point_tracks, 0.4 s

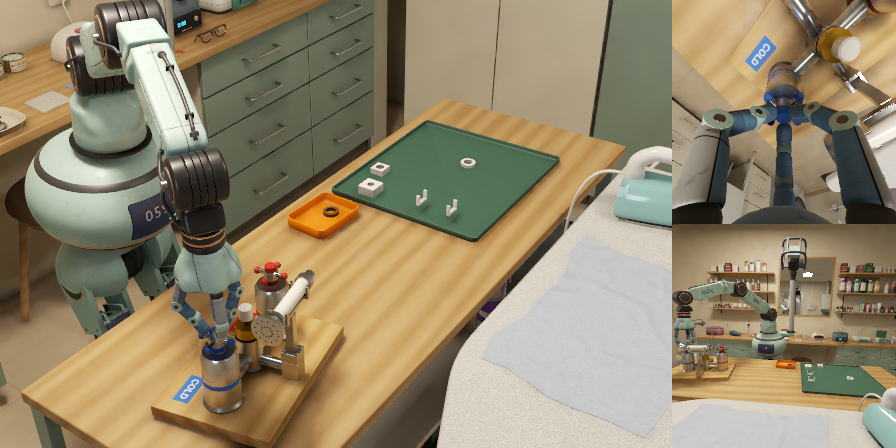R -177 153 1305, 2 84 54, 99 5 -13, 14, tips 0 -17 144, 12 7 143, -12 7 143. Base. Camera 996, -2 -84 -54
0: (205.8, 259.8, 1.241)
1: (203.0, 326.1, 1.307)
2: (225.5, 327.7, 1.303)
3: (0.000, -0.017, 0.144)
4: (0.012, 0.007, 0.143)
5: (-0.012, 0.007, 0.143)
base: (0.000, 0.000, 0.000)

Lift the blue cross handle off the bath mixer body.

0: (206.1, 261.9, 1.243)
1: (197.5, 327.5, 1.310)
2: (231.6, 330.0, 1.304)
3: (0.000, -0.023, 0.146)
4: (0.021, 0.012, 0.148)
5: (-0.020, 0.012, 0.148)
